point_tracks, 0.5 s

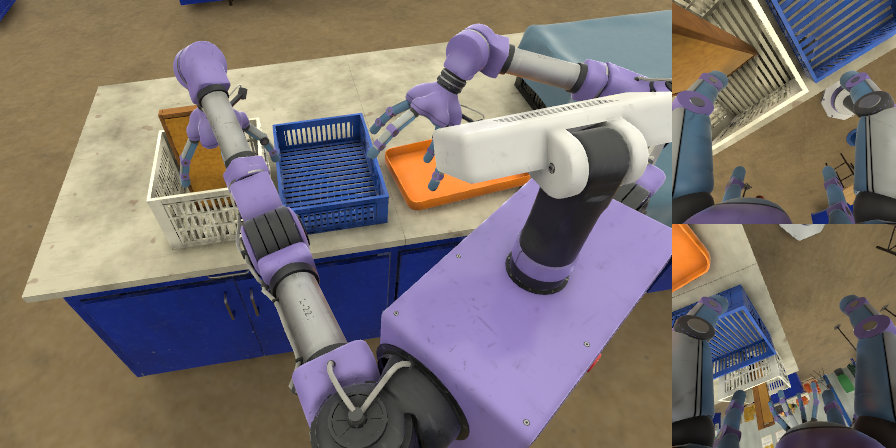R 160 -164 1076, -46 74 50, -69 6 -72, 195, tips 0 -110 179, 109 0 179, 0 109 179, -109 0 179. L -255 -135 1101, 5 66 75, 94 -29 19, 195, tips 0 110 179, 110 0 179, 0 -110 179, -110 0 179. Camera 1854, -5 -66 -75
0: (430.9, 110.2, 1.017)
1: (427.2, 156.0, 1.154)
2: (373.6, 151.1, 0.999)
3: (0.000, -0.110, 0.179)
4: (0.109, 0.000, 0.179)
5: (0.000, 0.109, 0.179)
6: (-0.109, 0.000, 0.179)
10: (217.7, 127.0, 1.011)
11: (272.6, 155.6, 1.122)
12: (185.5, 179.7, 1.080)
13: (0.000, 0.110, 0.179)
14: (0.110, 0.000, 0.179)
15: (0.000, -0.110, 0.179)
16: (-0.110, 0.000, 0.179)

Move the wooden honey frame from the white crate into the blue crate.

0: (410.9, 124.9, 1.014)
1: (388.4, 176.1, 1.134)
2: (348.2, 141.5, 0.954)
10: (217.6, 127.0, 1.011)
11: (272.6, 155.6, 1.122)
12: (185.4, 179.8, 1.080)
